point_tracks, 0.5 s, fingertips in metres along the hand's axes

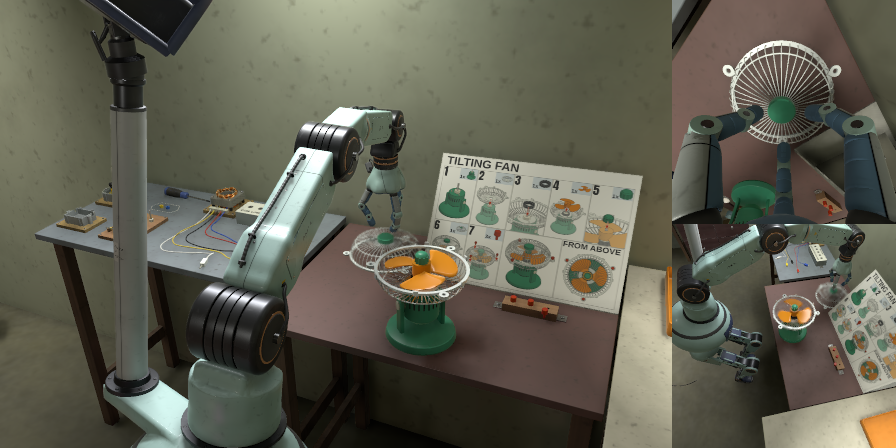R 127 -7 1561, 5 89 45, 99 1 -12, 54, tips 0 -35 146, 31 18 147, -30 17 146. Base. Camera 797, -5 -89 -45
0: (384.9, 175.9, 1.507)
1: (370.6, 220.0, 1.565)
2: (400.2, 220.3, 1.556)
3 thumb: (0.000, -0.035, 0.146)
4 index: (0.031, 0.018, 0.147)
5 middle: (-0.030, 0.017, 0.146)
base: (0.000, 0.000, 0.000)

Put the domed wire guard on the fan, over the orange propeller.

0: (384.0, 191.6, 1.523)
1: (370.0, 234.7, 1.581)
2: (399.2, 234.9, 1.573)
3 thumb: (0.000, -0.035, 0.147)
4 index: (0.031, 0.017, 0.147)
5 middle: (-0.030, 0.018, 0.146)
